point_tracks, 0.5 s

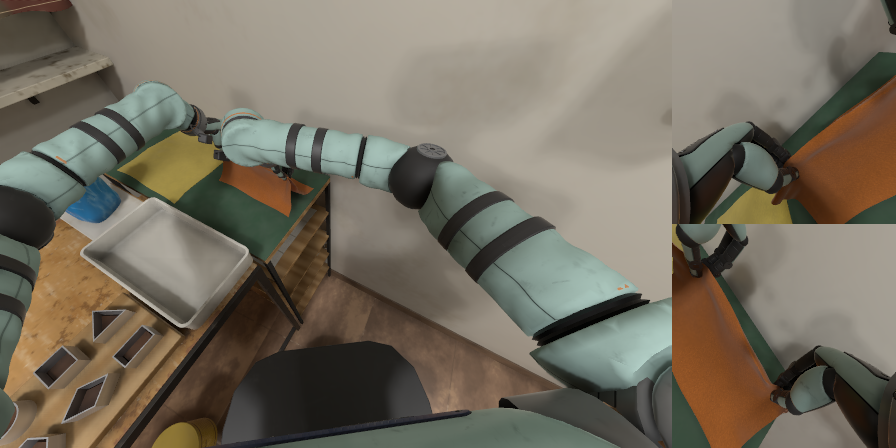R -131 -125 575, 2 56 83, 28 -80 53, 0, tips 13 35 103, 17 46 105, 4 45 105. L -297 -204 625, -5 54 84, -37 77 -52, 0, tips 14 -32 103, 17 -44 105, 4 -39 105. Base. Camera 497, 2 -56 -83
0: (272.5, 132.5, 0.475)
1: (282.5, 177.0, 0.569)
2: (285.7, 171.7, 0.580)
3: (0.013, 0.035, 0.103)
4: (0.017, 0.046, 0.105)
5: (0.004, 0.045, 0.105)
10: (210.6, 108.2, 0.524)
11: (226.4, 152.1, 0.620)
12: (230.9, 147.7, 0.630)
13: (0.014, -0.032, 0.103)
14: (0.017, -0.044, 0.105)
15: (0.004, -0.039, 0.105)
base: (0.000, 0.000, 0.000)

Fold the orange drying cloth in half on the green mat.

0: (280.7, 98.3, 0.459)
1: (288.1, 149.9, 0.553)
2: (290.7, 144.9, 0.564)
3: (0.015, 0.051, 0.096)
4: (0.016, 0.034, 0.100)
5: (0.004, 0.040, 0.103)
10: (212.5, 76.3, 0.506)
11: (229.4, 127.1, 0.600)
12: (233.8, 123.0, 0.611)
13: (0.015, -0.048, 0.097)
14: (0.017, -0.033, 0.100)
15: (0.004, -0.033, 0.101)
